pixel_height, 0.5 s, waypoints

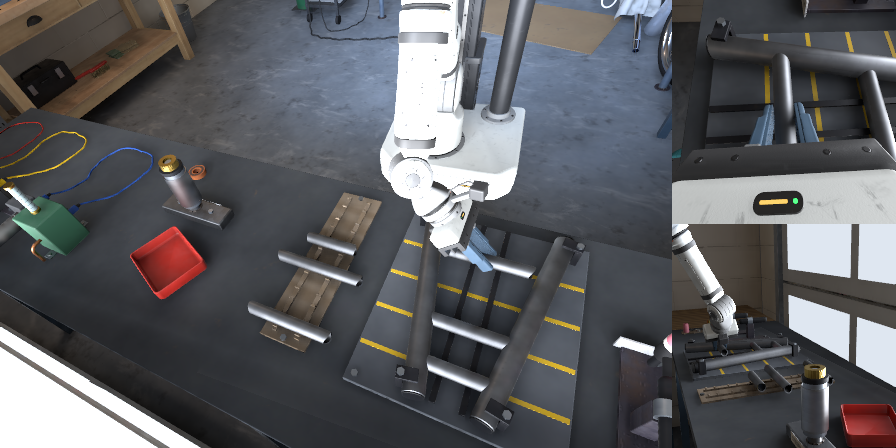R 199 636 415, 60 72 -35, -42 -9 -90, 25. Camera 696, -10 76 64, 99 13 0

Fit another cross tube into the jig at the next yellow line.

R479281034500500500490
